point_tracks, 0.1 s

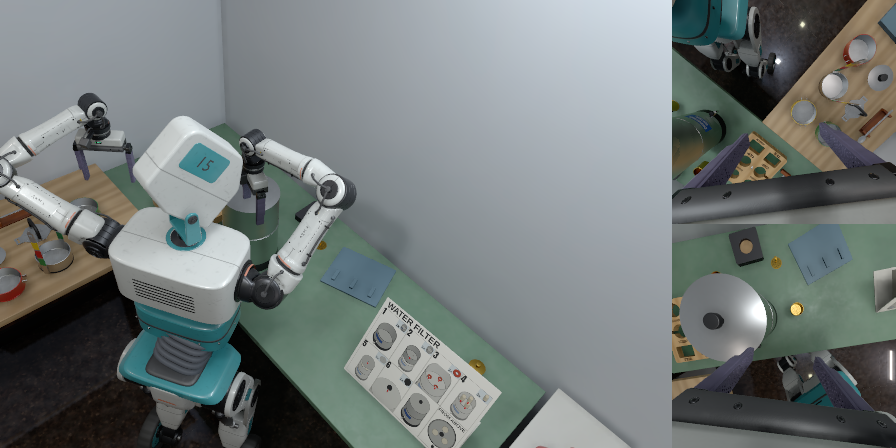R -259 -51 1673, -11 68 73, 43 69 -58, 110. L -708 -149 1677, -11 69 72, -99 -4 -12, 128. Base. Camera 1586, 11 -69 -72
0: (252.3, 178.3, 1.586)
1: (245.4, 193.0, 1.711)
2: (259.4, 221.0, 1.635)
10: (101.5, 145.0, 1.591)
11: (84.4, 174.1, 1.668)
12: (133.6, 176.6, 1.685)
base: (0.000, 0.000, 0.000)

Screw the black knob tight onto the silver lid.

0: (253.2, 194.4, 1.575)
1: (243.4, 207.1, 1.702)
2: (263.1, 238.7, 1.620)
10: (101.5, 145.1, 1.590)
11: (84.4, 174.1, 1.668)
12: (133.6, 176.6, 1.685)
